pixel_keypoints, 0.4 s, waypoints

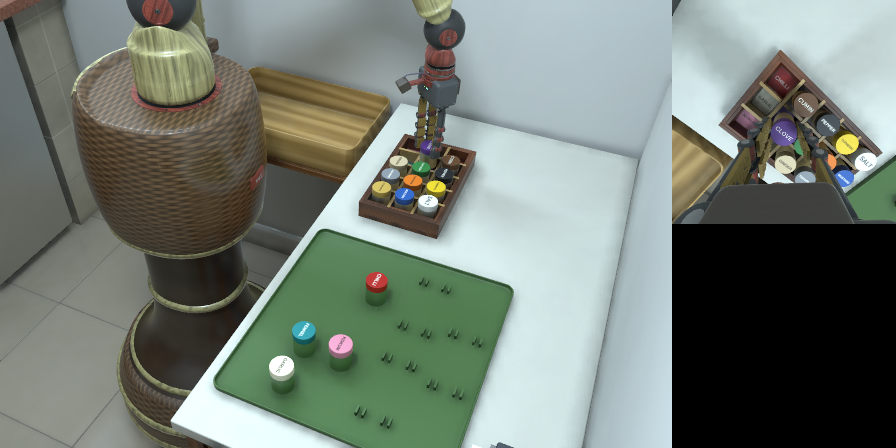R 213 -181 1512, -1 75 66, 35 62 -70, 39. Camera 1702, 0 -75 -66

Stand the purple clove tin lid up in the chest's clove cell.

R597325511587383509596402512
